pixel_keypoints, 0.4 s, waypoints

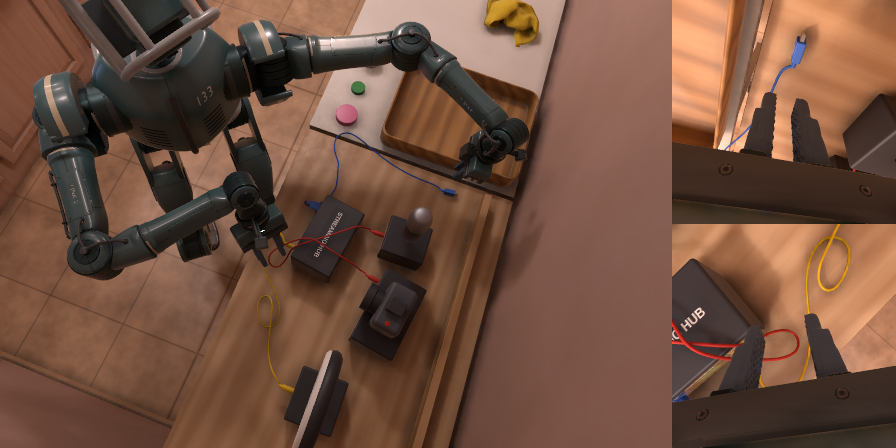R -147 73 1077, 20 67 72, -84 50 -23, 38. L 311 -132 1178, -26 25 93, -24 92 -32, 16. Base. Camera 1171, 5 -33 -94

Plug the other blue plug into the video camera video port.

R419493500447536500425555500 L648391500620430500622411500 B501502493
